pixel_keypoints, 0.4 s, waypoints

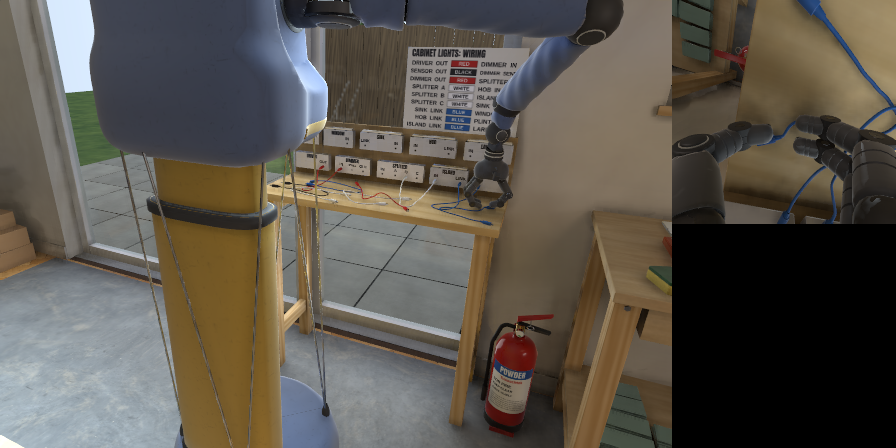R 522 -61 1553, 0 88 47, -99 -8 14, 24, tips 0 -24 158, 15 23 160, -15 22 160. Camera 1377, 1 -93 -37

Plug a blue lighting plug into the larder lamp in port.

R652420497655468496639467497t500499501i500500500m500500500
